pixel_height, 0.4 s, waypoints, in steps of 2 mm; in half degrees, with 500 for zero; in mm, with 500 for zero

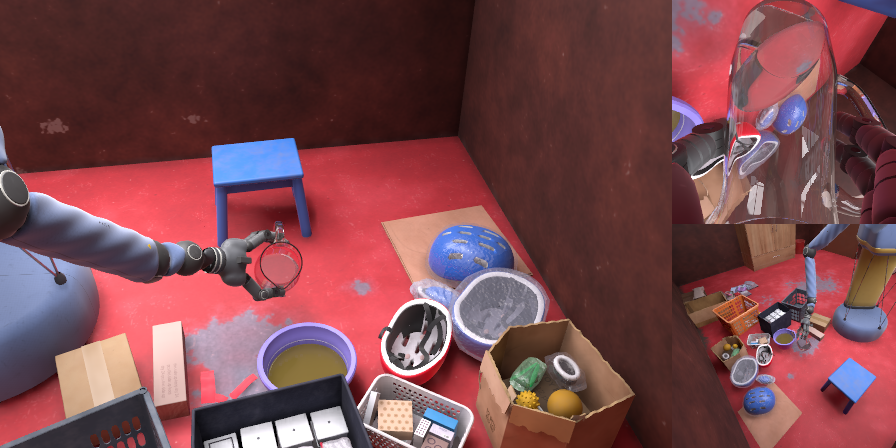R -152 1044 1159, 69 53 49, -2 -66 75, 99, tips 0 -65 177, 15 59 179, -15 55 178. Camera 1293, -1 62 79, 100 1 0

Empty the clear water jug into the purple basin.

R293270128523512506485t500533498i500476498m500478498
